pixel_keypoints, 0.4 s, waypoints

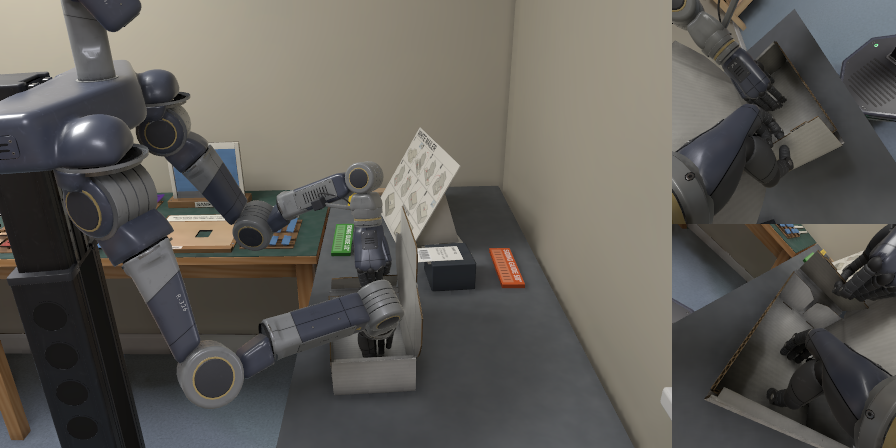R 68 282 1177, 6 91 41, -2 -41 91, 58, tips 16 10 124, 21 83 125, 4 82 125, -12 83 122, -28 86 109. L 63 130 1282, 4 72 70, -8 -69 72, 0, tips 17 -36 105, 19 -52 108, 7 -46 63, -10 -43 56, -22 -42 51. Base. Camera 749, -5 -92 -40

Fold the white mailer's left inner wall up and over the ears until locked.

R529643504533734508530700502t499502501i500498500m500499500r500500500l500500500 L525491553526554535527564529t500503500i499495500m500500500r500501501l500500500 B500501500
